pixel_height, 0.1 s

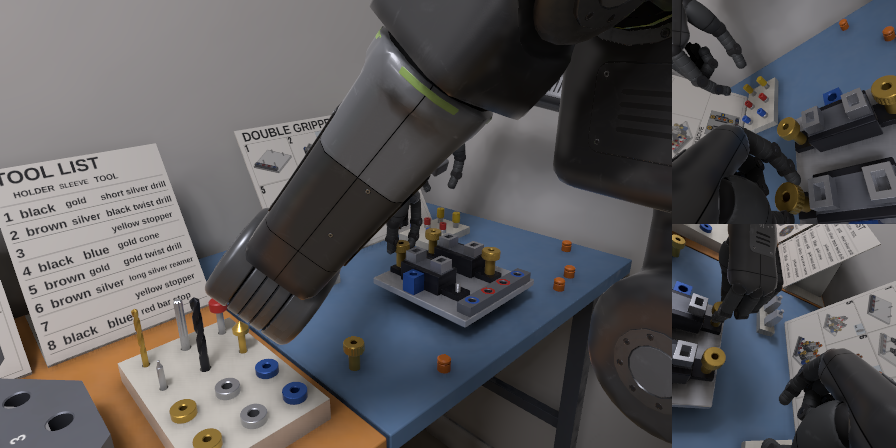R 190 273 915, 0 100 0, -97 0 -23, 21, tips 15 22 124, 15 73 125, 6 44 74, -10 40 66, -22 39 60. L 97 330 763, -1 100 1, -51 1 -86, 7, tips 4 -31 125, 26 -60 125, 7 -45 69, -10 -42 62, -21 -40 56. Base. Camera 425, -2 36 93, 100 4 0

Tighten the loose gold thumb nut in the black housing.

R438183152500500500499t500500500i500500500m500500500r500500500l500500500 L400242096500500500493t496496500i503502500m500500500r500500500l500500500 B500500500
